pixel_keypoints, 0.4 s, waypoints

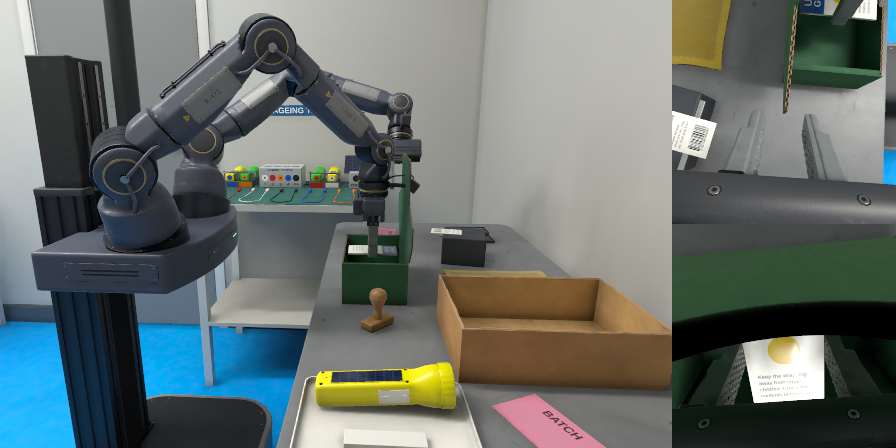R 83 53 1032, 0 97 24, -6 24 -97, 62. L 168 -105 1192, -4 96 -27, -100 -2 7, 30. Camera 395, 0 -97 -24

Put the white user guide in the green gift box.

R538493514537561510537577518 L562377500553439500572439500
